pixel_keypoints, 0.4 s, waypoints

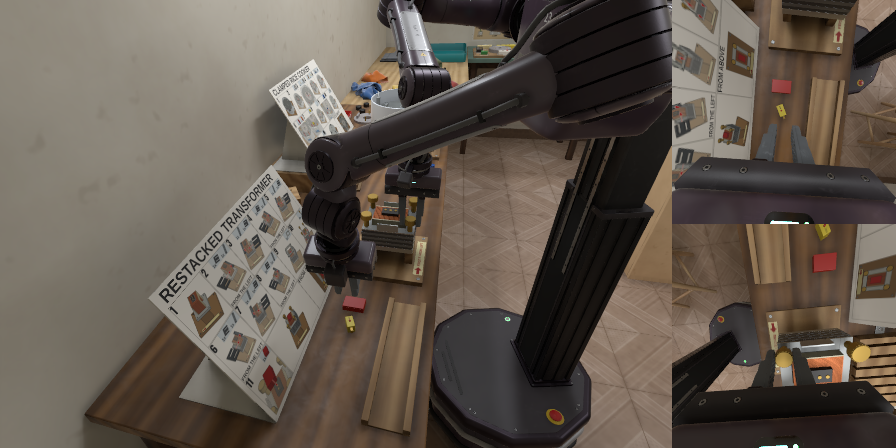R 166 -10 832, 6 82 57, -96 -11 26, 24. L 20 116 685, 13 64 75, 96 10 -25, 20. Base. Camera 629, -6 -82 -57

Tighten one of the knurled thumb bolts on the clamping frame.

R576419500578497490569485510 L502535500520596500499591500 B500500500
